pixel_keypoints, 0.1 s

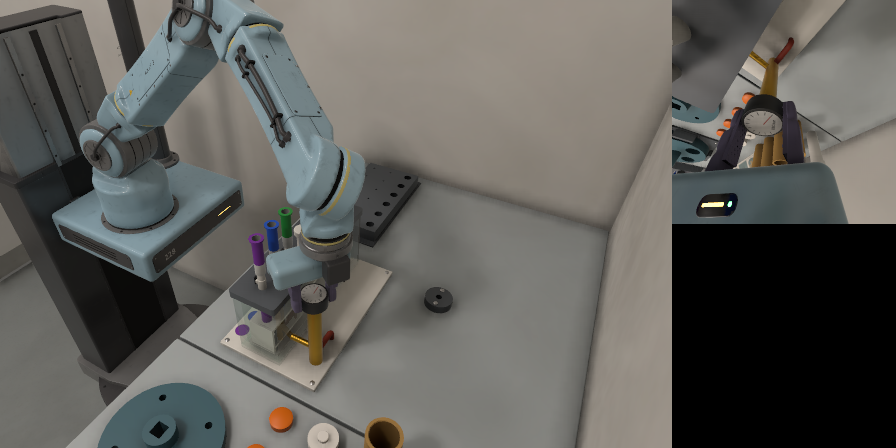R -13 99 669, 0 79 62, 91 -25 32, 40. Camera 1464, 0 -79 -62

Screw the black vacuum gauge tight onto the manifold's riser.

R490504499473609503507596495
